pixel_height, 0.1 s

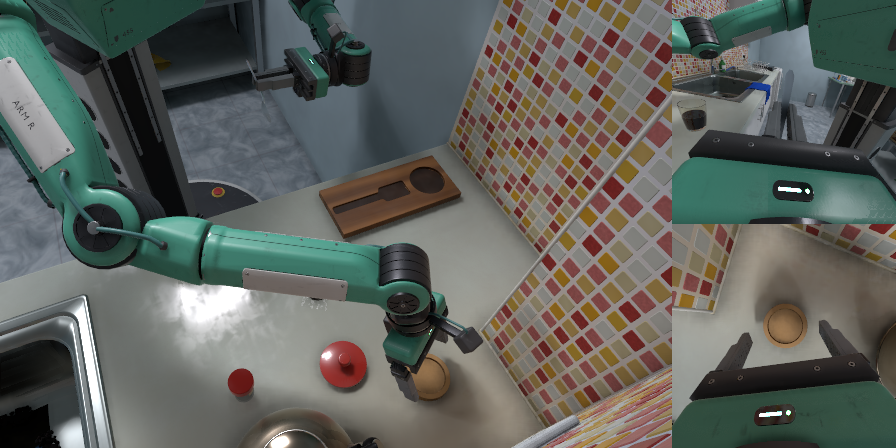R 189 704 243, 33 92 -21, -53 0 -85, 100. L -108 564 735, -88 -8 -47, -47 0 88, 10. Base. Camera 755, 5 81 58, 100 -7 0

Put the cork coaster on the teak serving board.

R428371029500500500500 L259081191500500500497 B500500500
